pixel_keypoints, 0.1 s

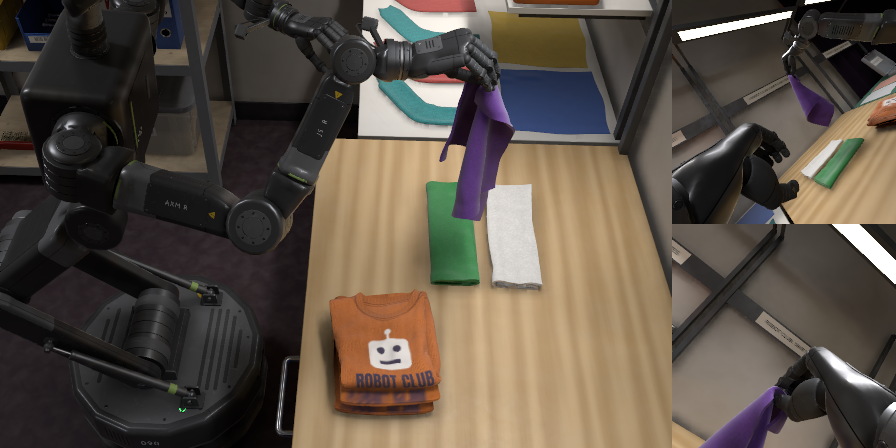R 241 -238 1233, 77 42 48, 64 -53 -55, 1, tips 14 36 125, 21 51 126, 2 52 126, -13 47 122, -28 49 109. L -5 -334 1637, 56 80 22, -56 16 81, 34, tips 15 -22 124, 21 -72 126, 4 -71 125, -13 -72 122, -28 -74 109. Base. Camera 2009, 0 -68 -74

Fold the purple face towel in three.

R595217501645283500651273502t508546473i496472486m503487493r500501500l500500500 L465194500490272500504260500t500500500i500500500m500499500r500499500l500500500 B500500500
